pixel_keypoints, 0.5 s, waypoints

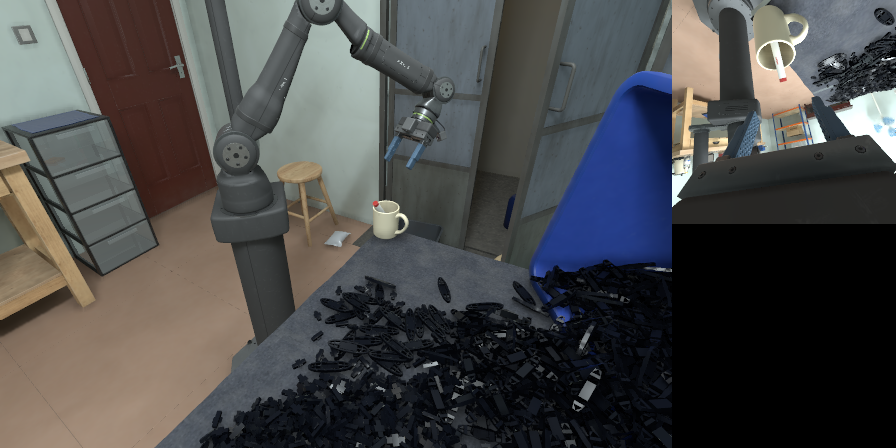R 182 -182 1024, -49 87 6, 60 39 -70, 76. Camera 1348, -6 -85 -53

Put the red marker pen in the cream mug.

R582345496547393509579410486
